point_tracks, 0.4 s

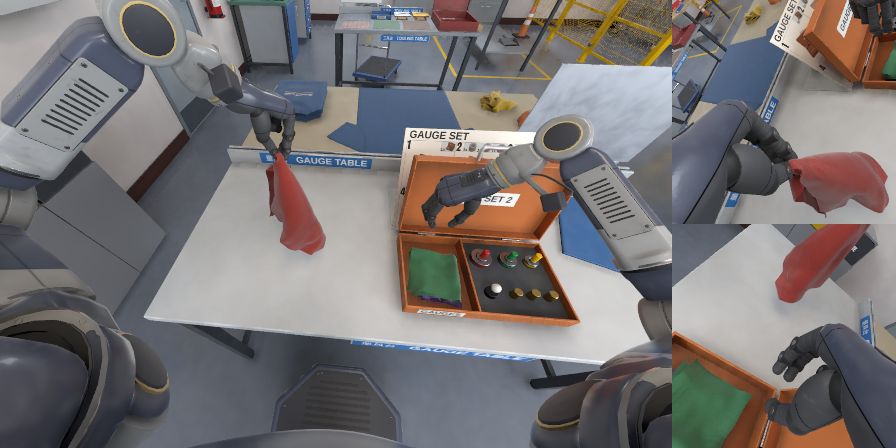R 243 -5 533, 0 61 79, -99 -10 8, 26, tips 15 26 124, 24 67 125, 6 67 125, -10 40 66, -21 39 60. L -105 -133 443, -1 61 79, -75 52 -41, 0, tips 12 -42 124, 20 -52 126, 6 -47 124, -10 -43 56, -22 -42 51. Base. Head 5 52. Camera 606, 0 -61 -79
0: (465.2, 181.2, 0.438)
1: (452.3, 221.8, 0.531)
2: (431.5, 219.8, 0.535)
3: (0.015, 0.026, 0.124)
4: (0.024, 0.067, 0.125)
5: (0.006, 0.067, 0.125)
6: (-0.010, 0.040, 0.066)
7: (-0.021, 0.039, 0.060)
10: (265.0, 84.1, 0.348)
11: (275.1, 154.8, 0.439)
12: (284.0, 150.5, 0.447)
13: (0.012, -0.042, 0.124)
14: (0.020, -0.052, 0.126)
15: (0.006, -0.047, 0.124)
16: (-0.010, -0.043, 0.056)
17: (-0.022, -0.042, 0.051)
base: (0.000, 0.000, 0.000)
head: (0.088, 0.908)

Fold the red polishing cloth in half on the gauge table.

0: (465.2, 181.2, 0.438)
1: (452.3, 221.8, 0.531)
2: (431.4, 219.8, 0.535)
4: (0.023, 0.068, 0.125)
6: (-0.010, 0.041, 0.066)
7: (-0.022, 0.040, 0.059)
10: (264.9, 84.1, 0.348)
11: (275.1, 154.8, 0.439)
12: (284.0, 150.5, 0.447)
13: (0.018, -0.067, 0.112)
14: (0.020, -0.036, 0.119)
15: (0.005, -0.037, 0.118)
16: (-0.011, -0.043, 0.056)
17: (-0.021, -0.042, 0.050)
